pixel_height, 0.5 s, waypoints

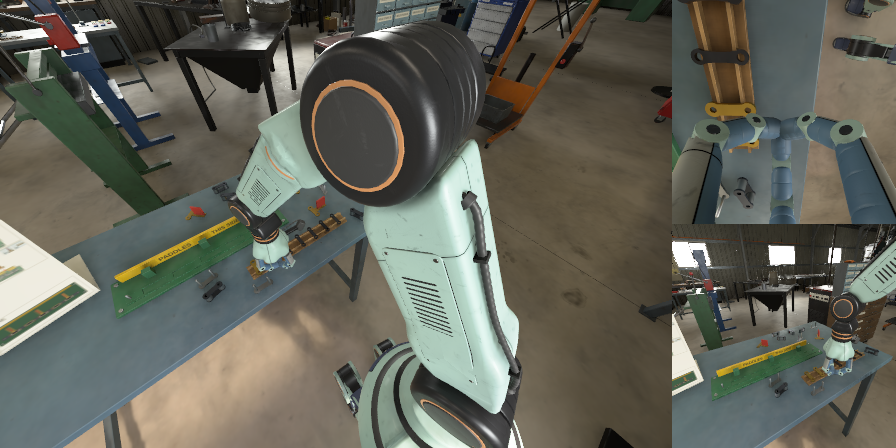R -163 578 304, -1 100 0, 16 0 -99, 0, tips 0 -9 139, 5 0 137, -5 0 137. Base. Head -28 52. Camera 643, 0 79 62, 100 0 0

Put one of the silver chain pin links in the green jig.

R270268065500500500518t500484505i516508507m484509507
